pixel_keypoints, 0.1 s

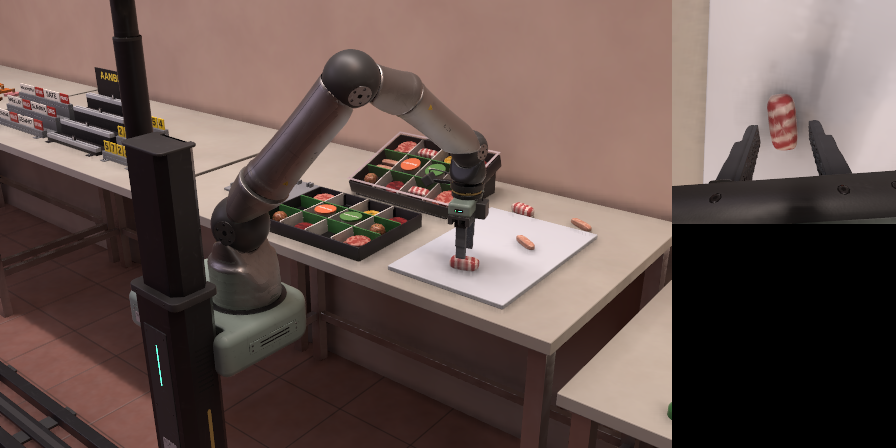R 277 51 1654, 3 92 39, 42 -36 83, 46. Base. Camera 762, -3 -92 -39

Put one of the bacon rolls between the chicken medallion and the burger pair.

R629460501623547500632529500
